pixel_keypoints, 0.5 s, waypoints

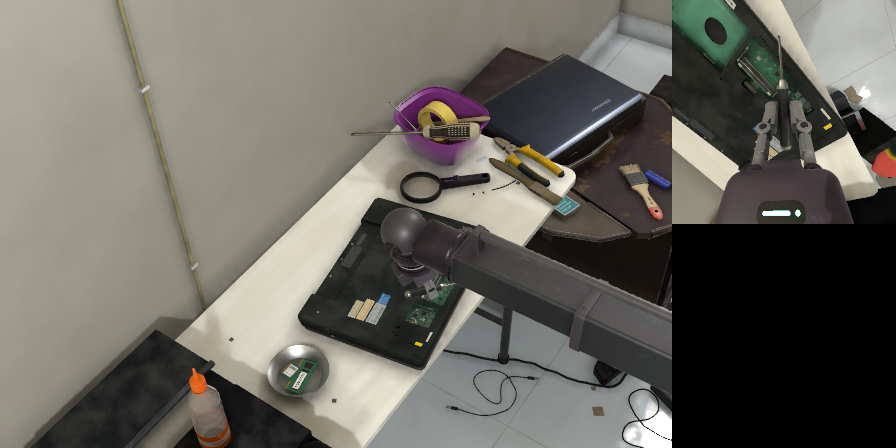R 162 111 1575, 28 51 81, 39 71 -58, 13. Camera 1292, -7 -70 -71

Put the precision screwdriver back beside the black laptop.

R597486541610549526607562530
